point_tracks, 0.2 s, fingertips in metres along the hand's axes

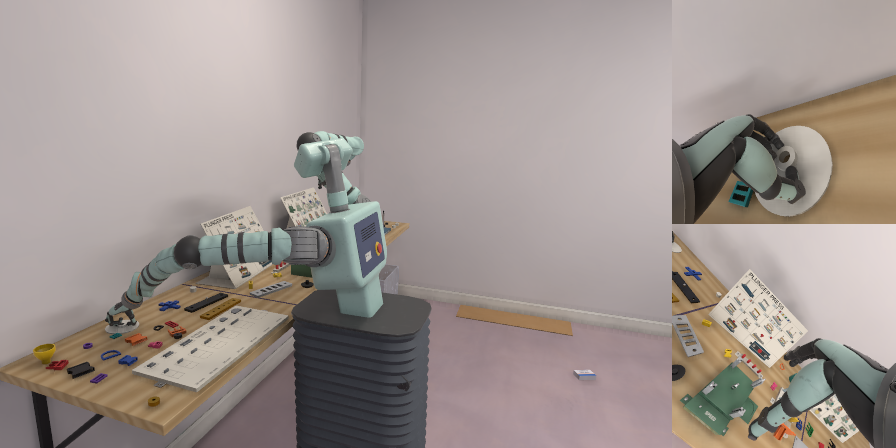R -24 -158 1980, -1 98 22, -92 -9 38, 81, tips 13 -10 103, 18 89 104, 3 90 105. L -715 343 1545, -4 88 47, 99 -2 12, 16, tips 14 -18 90, 14 -58 91, 5 -36 62. Base. Camera 687, 1 -97 -22
0: (329.5, 158.2, 1.953)
1: (340.3, 187.0, 1.961)
2: (318.8, 185.6, 1.999)
3 thumb: (0.013, -0.010, 0.103)
4 index: (0.018, 0.089, 0.104)
5 middle: (0.003, 0.090, 0.105)
10: (114.7, 296.6, 1.488)
11: (127.2, 325.1, 1.547)
12: (115.8, 325.7, 1.543)
13 thumb: (0.014, -0.018, 0.090)
14 index: (0.014, -0.058, 0.091)
15 middle: (0.005, -0.036, 0.062)
base: (0.000, 0.000, 0.000)

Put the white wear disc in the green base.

0: (329.5, 158.2, 1.953)
1: (340.2, 187.0, 1.960)
2: (318.8, 185.6, 1.999)
10: (114.7, 296.5, 1.488)
11: (126.4, 325.2, 1.547)
12: (116.5, 325.7, 1.543)
13 thumb: (0.014, -0.022, 0.090)
14 index: (0.014, -0.054, 0.091)
15 middle: (0.005, -0.036, 0.063)
